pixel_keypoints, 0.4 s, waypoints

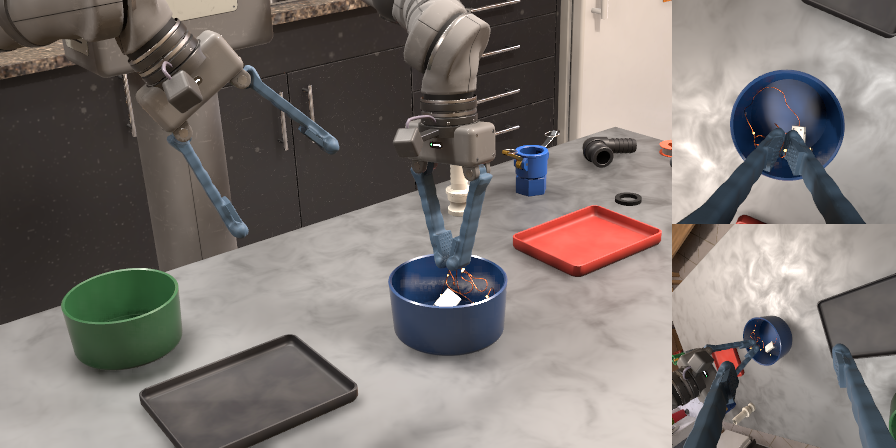R -57 -42 942, 60 68 42, -73 68 -6, 110. L 138 40 1090, 6 96 27, -71 -15 69, 0. Camera 1380, -7 -91 -41

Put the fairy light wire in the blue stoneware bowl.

R367308500 L597428492607572495622576491
